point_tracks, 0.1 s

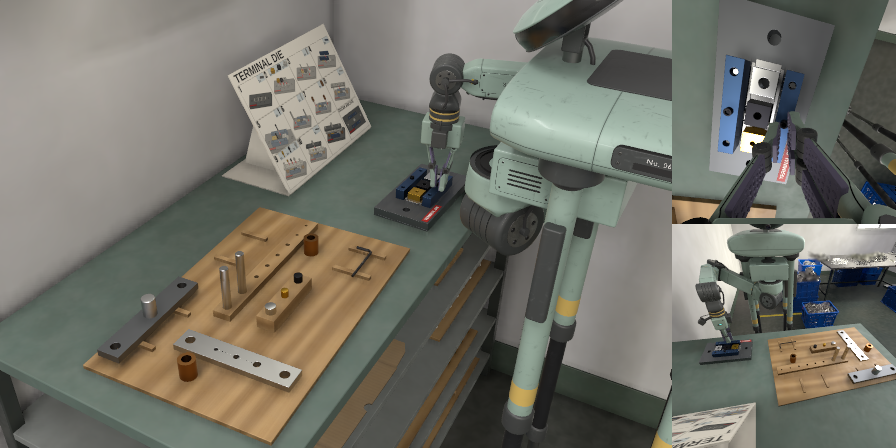R 228 -99 1615, 0 84 54, 95 17 -26, 8. Base. Camera 1707, 1 -84 -54
0: (442.0, 129.3, 1.550)
1: (431.5, 177.5, 1.619)
2: (443.9, 179.4, 1.612)
base: (0.000, 0.000, 0.000)

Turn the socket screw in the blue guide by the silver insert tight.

0: (440.4, 128.8, 1.552)
1: (432.8, 176.4, 1.623)
2: (439.6, 179.7, 1.611)
